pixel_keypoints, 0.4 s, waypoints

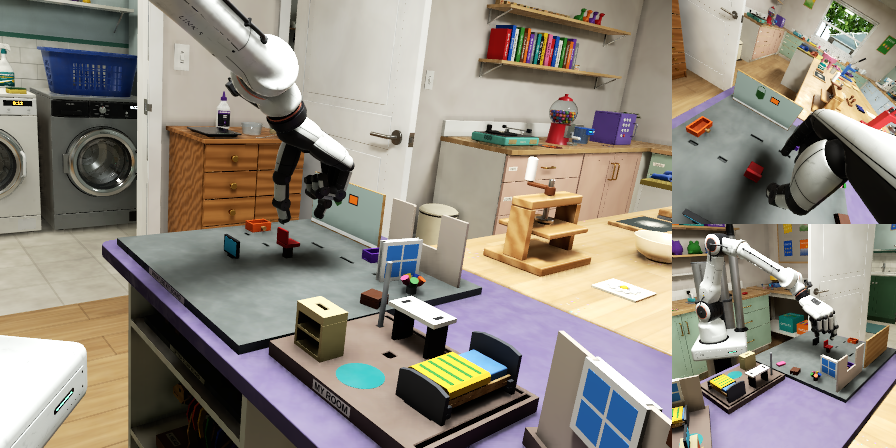R -60 -24 1069, -17 91 39, 78 -12 61, 35, tips 21 27 176, 21 104 178, 9 62 103, -14 57 92, -30 56 83. Base. Camera 378, 10 -96 -26

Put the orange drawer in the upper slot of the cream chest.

R448383610425465611450462611t500499500i500503500m500501502r500500502l501499502 B500500500
